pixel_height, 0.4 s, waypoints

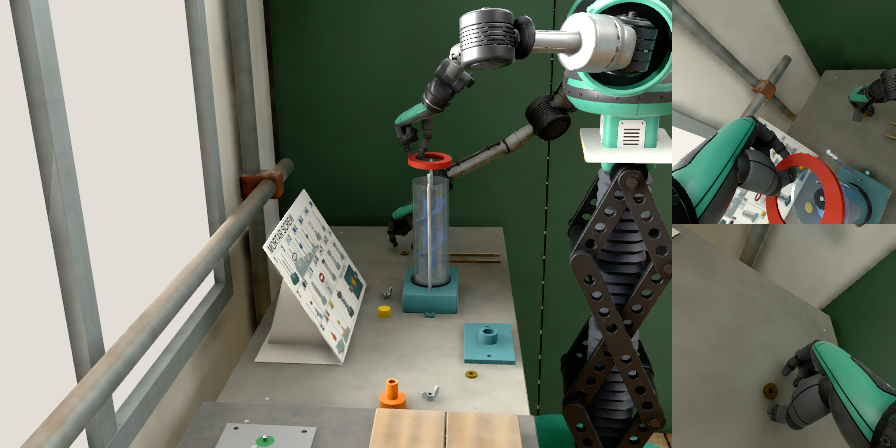R 159 764 2069, 0 100 0, -87 0 48, 26, tips 15 18 124, 15 75 125, 6 43 74, -10 40 66, -21 39 59. L 167 431 1777, -3 100 2, 78 4 -63, 4, tips 16 -34 124, 16 -60 125, 6 -45 63, -10 -43 56, -22 -42 50. Base. Camera 795, -2 32 95, 100 5 0

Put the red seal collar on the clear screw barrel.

R403243031500500500500t500500500i500500500m500500500r500500500l499500500 L417165335509500513496t501489497i501511497m500500500r500500500l501501501 B500500500
